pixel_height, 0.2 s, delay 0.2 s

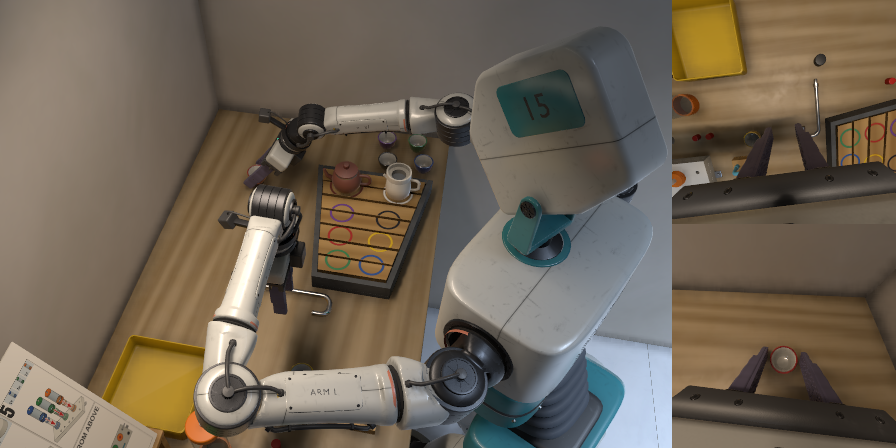R -199 1134 1074, -56 81 20, 34 0 94, 58. L -104 1021 652, 0 100 0, 17 0 99, 41. Base. Camera 1159, 0 78 63, 100 1 0

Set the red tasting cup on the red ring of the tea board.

R255172026500500500482 L282296138 B500500500
